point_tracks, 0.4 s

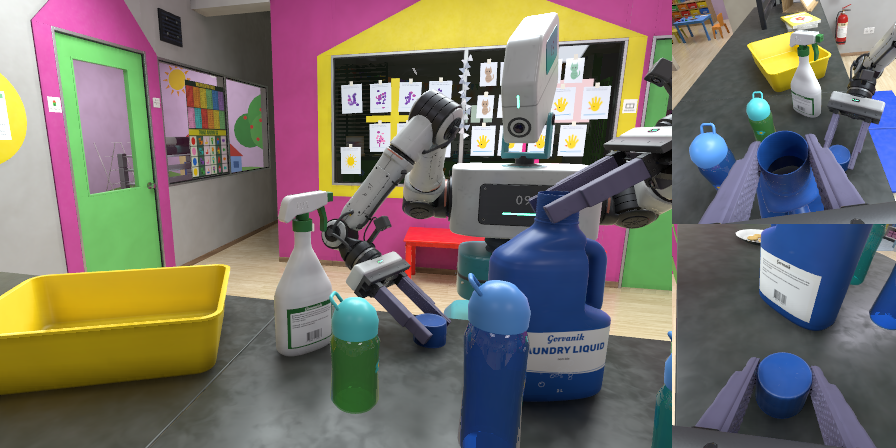R 172 184 731, 63 62 -46, -68 16 -72, 57. L 286 -23 556, -84 49 21, 12 -20 97, 49. Camera 358, -1 -98 -21
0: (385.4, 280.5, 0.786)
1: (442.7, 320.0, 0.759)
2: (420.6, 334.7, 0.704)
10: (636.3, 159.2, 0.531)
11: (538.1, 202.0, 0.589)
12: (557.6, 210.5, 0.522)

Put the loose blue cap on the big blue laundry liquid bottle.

0: (370.9, 256.5, 0.801)
1: (425.2, 295.2, 0.770)
2: (405.3, 306.0, 0.722)
10: (628.1, 144.1, 0.530)
11: (531.9, 188.8, 0.585)
12: (547.3, 194.5, 0.528)
